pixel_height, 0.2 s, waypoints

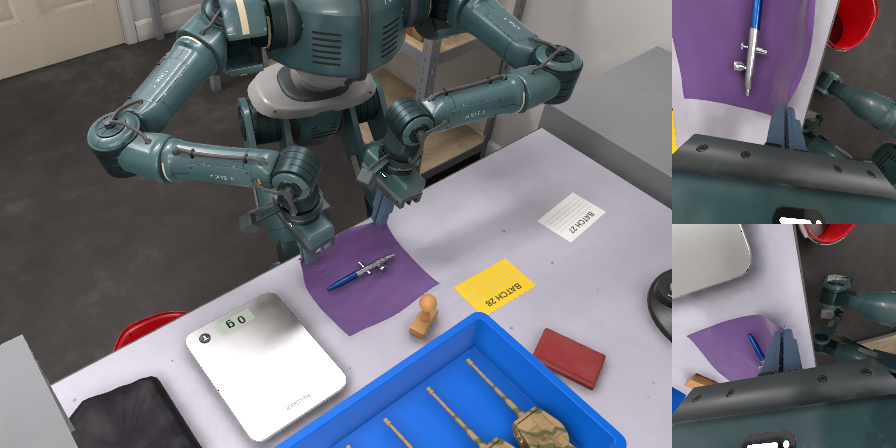R -21 796 721, 8 99 14, -57 -7 82, 2. L 106 791 812, -14 99 -2, -57 -6 82, 2. Base. Camera 846, 2 71 71, 100 -3 0

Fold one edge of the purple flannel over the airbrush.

R314256062507500505501 L388218068506500504501 B500500500
